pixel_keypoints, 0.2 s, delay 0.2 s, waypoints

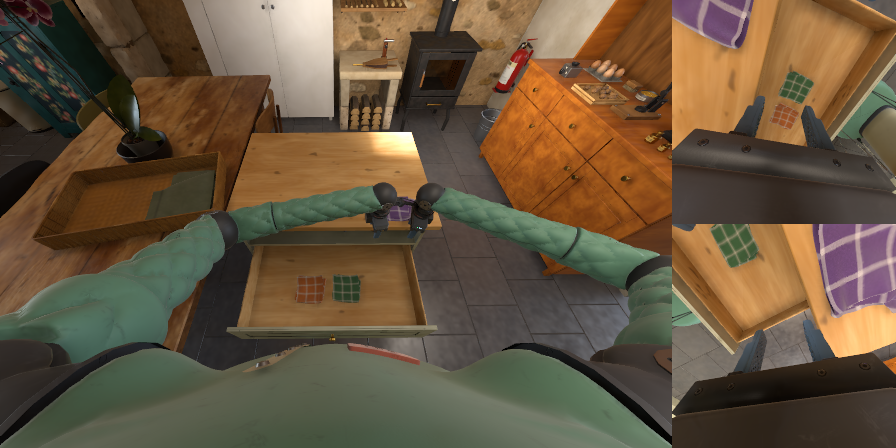R 295 20 902, -2 51 86, 22 -84 50, 52. L 152 19 904, 2 51 86, 13 85 -50, 52. Base. Head 0 55. Camera 1601, 0 -57 -82

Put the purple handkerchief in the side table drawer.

R587457541577494538576476532 L553456541549495535546473535 B500500500
